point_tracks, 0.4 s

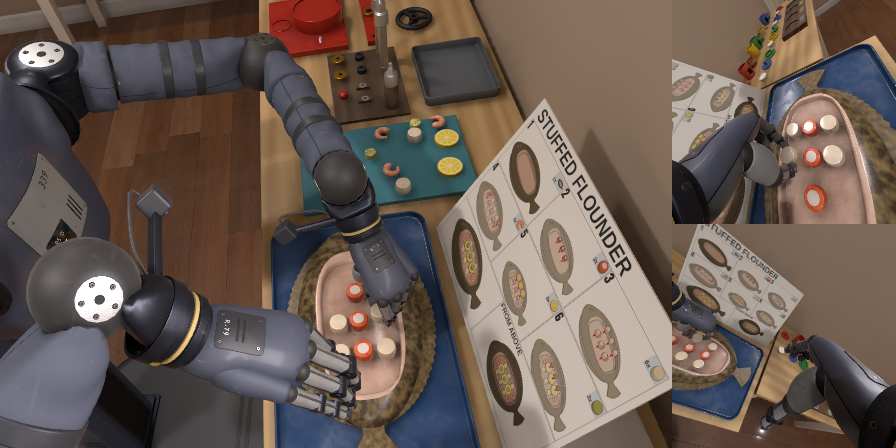R -48 147 550, 11 62 78, 99 -7 -9, 96, tips 15 -12 123, 21 106 124, 4 106 125, -13 107 122, -28 104 102. L 68 131 868, 12 61 78, -50 -64 58, 13, tips 15 -26 124, 15 -64 126, 7 -45 62, -10 -43 56, -22 -42 51. Base. Camera 824, -11 -62 -78
0: (258.0, 314.4, 0.457)
1: (226.1, 378.6, 0.555)
2: (345.3, 373.1, 0.545)
3: (0.015, -0.012, 0.123)
4: (0.021, 0.106, 0.124)
5: (0.004, 0.106, 0.125)
6: (-0.013, 0.107, 0.122)
7: (-0.028, 0.104, 0.102)
10: (375.0, 265.5, 0.774)
11: (374.0, 301.6, 0.878)
12: (385.9, 317.5, 0.859)
13: (0.015, -0.026, 0.124)
14: (0.015, -0.064, 0.126)
15: (0.007, -0.045, 0.062)
16: (-0.010, -0.043, 0.056)
17: (-0.022, -0.042, 0.051)
base: (0.000, 0.000, 0.000)

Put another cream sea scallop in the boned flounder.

0: (257.8, 314.3, 0.457)
1: (225.9, 378.5, 0.555)
2: (345.1, 373.0, 0.545)
10: (376.0, 272.8, 0.787)
11: (377.2, 310.6, 0.887)
12: (384.3, 320.2, 0.875)
13: (0.017, -0.039, 0.121)
14: (0.017, -0.051, 0.122)
16: (-0.011, -0.044, 0.055)
17: (-0.021, -0.041, 0.051)
